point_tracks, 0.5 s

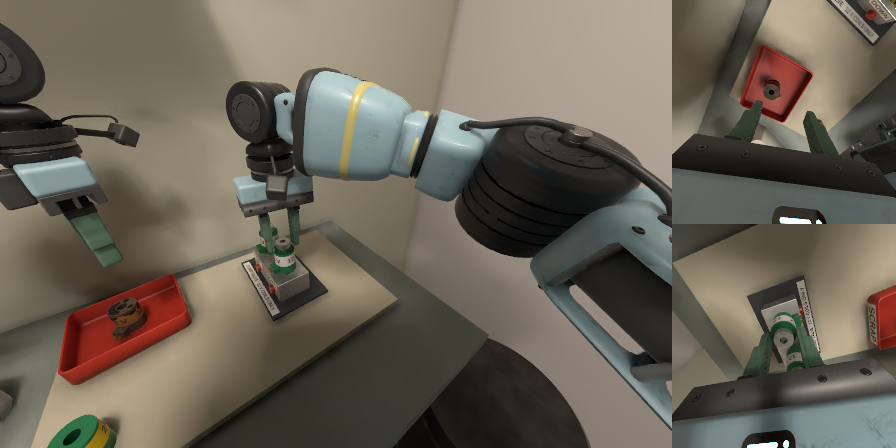R -96 31 404, -1 86 51, -86 25 -44, 35. L -322 31 307, 0 87 50, 83 28 -49, 58. Base. Camera 364, 0 -86 -51
0: (272.5, 175.4, 0.343)
1: (295.8, 235.7, 0.416)
2: (266.3, 244.5, 0.391)
10: (42.8, 157.2, 0.247)
11: (109.6, 255.9, 0.288)
12: (91.5, 237.1, 0.326)
base: (0.000, 0.000, 0.000)

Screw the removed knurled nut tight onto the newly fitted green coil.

0: (272.6, 175.4, 0.343)
1: (284.4, 231.7, 0.427)
2: (278.5, 249.2, 0.380)
10: (43.0, 157.4, 0.247)
11: (109.7, 256.0, 0.288)
12: (91.6, 237.1, 0.326)
